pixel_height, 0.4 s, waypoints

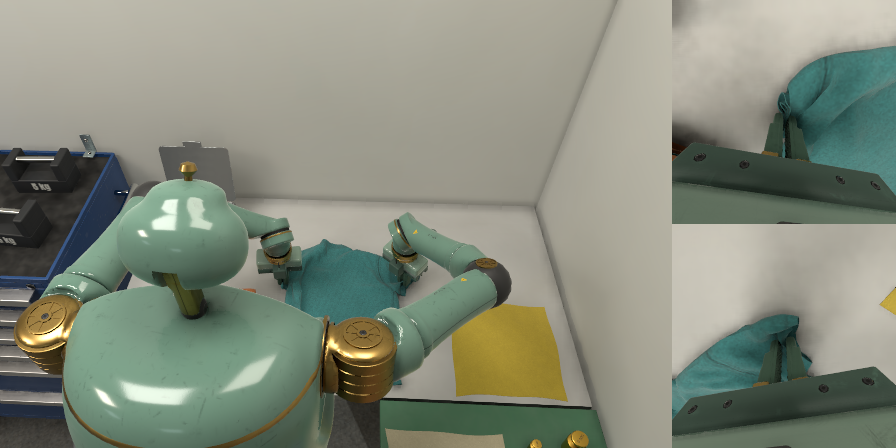R 171 1116 826, 6 100 7, 71 0 -70, 9. L -152 1114 826, 0 99 10, 100 -1 9, 6. Base. Camera 1131, -1 74 68, 100 1 0

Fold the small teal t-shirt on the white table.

R402279011500500500497 L283279015500500501497 B500500500
